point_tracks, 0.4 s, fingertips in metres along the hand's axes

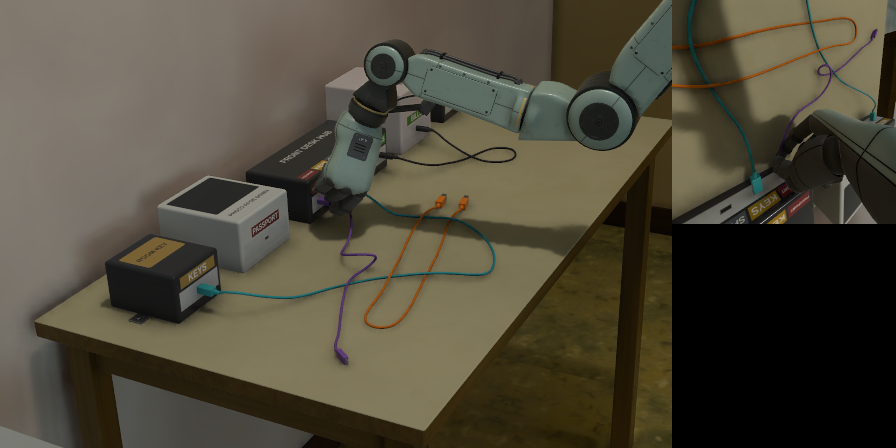R -4 -52 1909, -40 38 83, -13 88 -47, 0, tips 30 60 142, 28 78 151, 7 49 77, -13 45 71. Base. Camera 805, -5 -91 -42
0: (362.0, 162.2, 1.810)
1: (333.3, 187.3, 1.914)
2: (331.7, 197.5, 1.905)
3 thumb: (0.030, 0.060, 0.142)
4 index: (0.028, 0.078, 0.151)
5 middle: (0.007, 0.049, 0.077)
6 ring: (-0.013, 0.045, 0.071)
base: (0.000, 0.000, 0.000)

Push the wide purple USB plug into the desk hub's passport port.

0: (360.9, 161.4, 1.811)
1: (331.6, 185.8, 1.916)
2: (329.9, 195.9, 1.906)
3 thumb: (0.019, 0.060, 0.142)
4 index: (0.027, 0.068, 0.148)
6 ring: (-0.013, 0.045, 0.070)
